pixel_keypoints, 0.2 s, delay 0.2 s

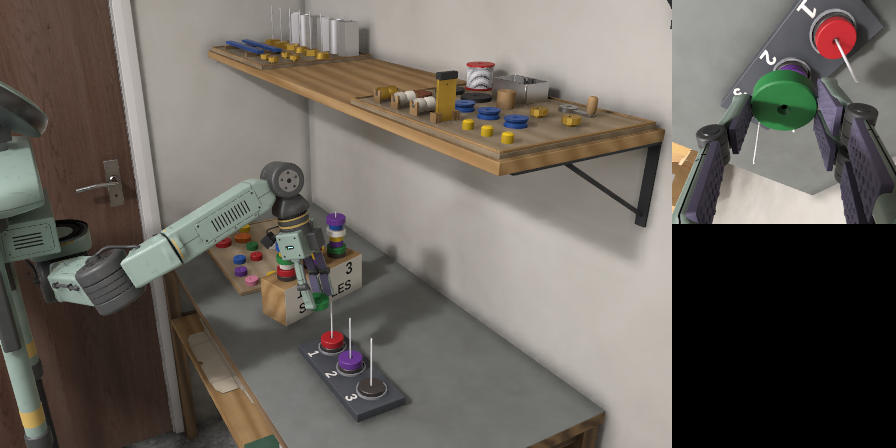R -41 142 1278, 25 93 28, 40 -36 84, 48. Base. Camera 822, -2 -92 -39

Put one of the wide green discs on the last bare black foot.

R505547448513643450528622444 B500500500
